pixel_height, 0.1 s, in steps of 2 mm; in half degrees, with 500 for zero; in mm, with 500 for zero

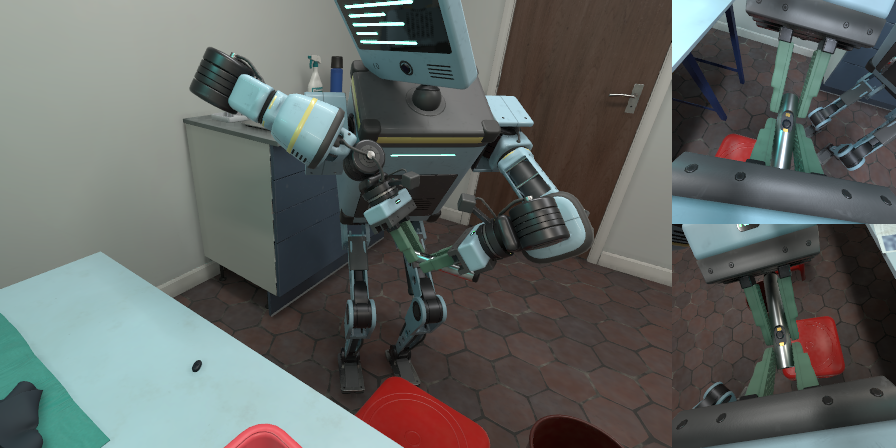R 168 369 631, 52 78 -35, -57 1 -82, 22. L 197 379 612, -63 64 43, 56 0 83, 23. Camera 1222, 1 44 90, 100 -3 0

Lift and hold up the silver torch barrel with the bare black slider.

R413252427500500500478 L429262422500500500477
